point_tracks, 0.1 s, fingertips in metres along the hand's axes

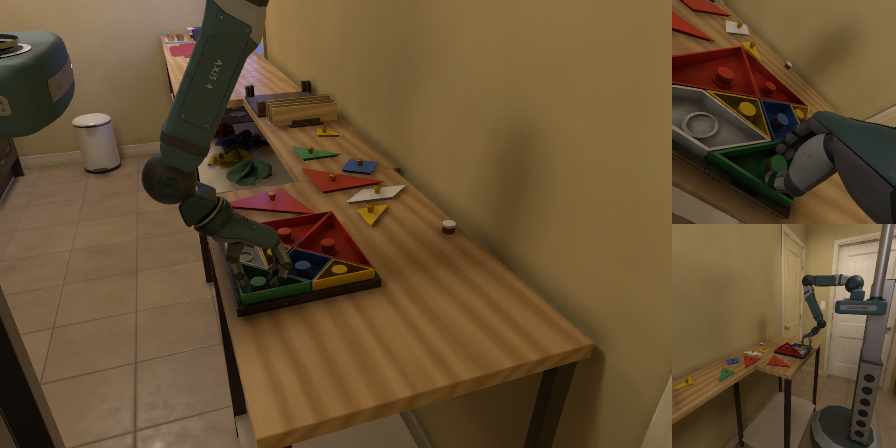R -132 94 859, 1 87 48, 97 -12 20, 31, tips 16 23 124, 21 68 126, 4 70 126. Base. Camera 532, -1 -88 -48
0: (252.1, 216.1, 0.801)
1: (243.2, 279.8, 0.854)
2: (273.0, 275.6, 0.864)
3 thumb: (0.016, 0.023, 0.124)
4 index: (0.021, 0.068, 0.126)
5 middle: (0.004, 0.070, 0.126)
base: (0.000, 0.000, 0.000)

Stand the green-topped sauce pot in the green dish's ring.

0: (252.2, 216.2, 0.801)
1: (241.3, 280.1, 0.854)
2: (275.0, 275.5, 0.865)
3 thumb: (0.015, 0.019, 0.124)
4 index: (0.021, 0.074, 0.125)
